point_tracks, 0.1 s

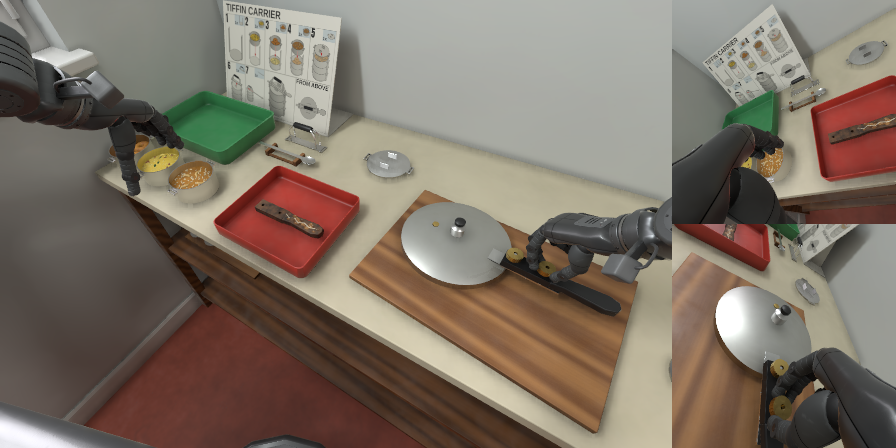R 358 75 568, 7 67 74, -48 -63 62, 18, tips 15 30 124, 24 62 125, 6 64 125, -10 40 61, -21 39 55. L -288 -97 536, 6 66 74, -22 74 -64, 96, tips 15 12 123, 21 -106 124, 4 -106 125, -13 -107 122, -28 -104 102. Base. Camera 1368, -7 -66 -75
0: (579.2, 218.9, 0.480)
1: (556.1, 275.1, 0.557)
2: (536.8, 259.4, 0.580)
3: (0.015, 0.030, 0.124)
4: (0.024, 0.062, 0.125)
5: (0.006, 0.064, 0.125)
6: (-0.010, 0.040, 0.061)
7: (-0.021, 0.039, 0.055)
10: (113.0, 90.3, 0.447)
11: (132.6, 186.5, 0.499)
12: (174.0, 141.3, 0.573)
13: (0.015, 0.012, 0.123)
14: (0.021, -0.106, 0.124)
15: (0.004, -0.106, 0.125)
16: (-0.013, -0.107, 0.122)
17: (-0.028, -0.104, 0.102)
base: (0.000, 0.000, 0.000)

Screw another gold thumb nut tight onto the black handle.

0: (579.7, 218.6, 0.480)
1: (549.8, 272.0, 0.561)
2: (542.8, 261.1, 0.576)
3: (0.017, 0.049, 0.118)
4: (0.022, 0.052, 0.122)
5: (0.006, 0.053, 0.120)
6: (-0.010, 0.040, 0.059)
7: (-0.021, 0.039, 0.053)
10: (112.9, 90.3, 0.447)
11: (132.6, 186.5, 0.499)
12: (174.0, 141.2, 0.573)
